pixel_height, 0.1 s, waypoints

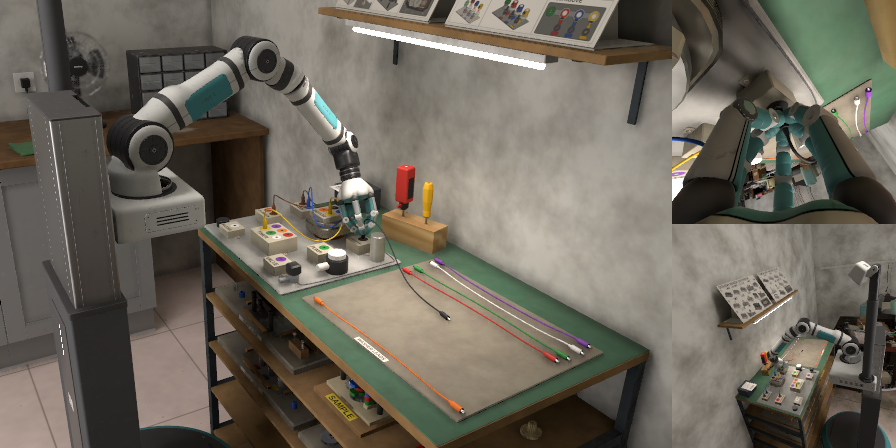R 97 748 1769, 25 87 -42, 44 -49 -75, 5, tips 0 -11 140, 10 -4 145, 7 7 144, -7 8 144, -11 -3 145. Base. Camera 817, 1 38 92, 100 -2 0

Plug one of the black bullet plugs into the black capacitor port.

R362237049501500501525t500521483i459514455m474468458r525468459l540512456 B500500500
